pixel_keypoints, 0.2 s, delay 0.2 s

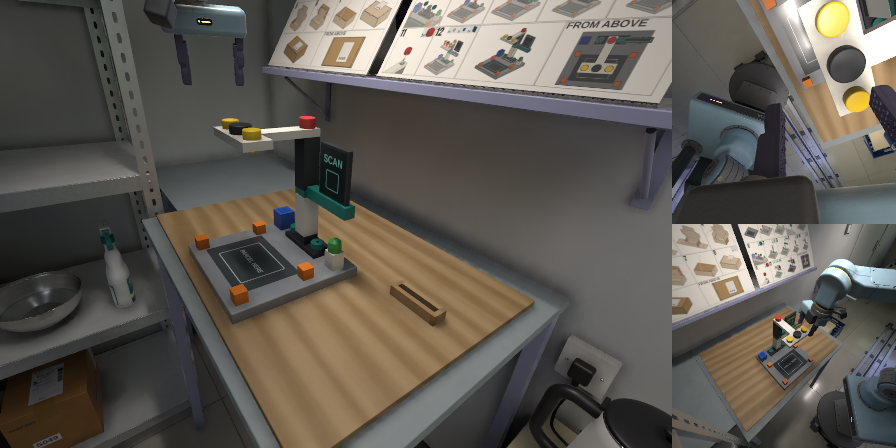R -206 -212 476, -10 81 58, 94 -12 33, 60. Camera 392, 5 -89 -44

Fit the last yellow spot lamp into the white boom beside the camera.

R307097366287231377367238394
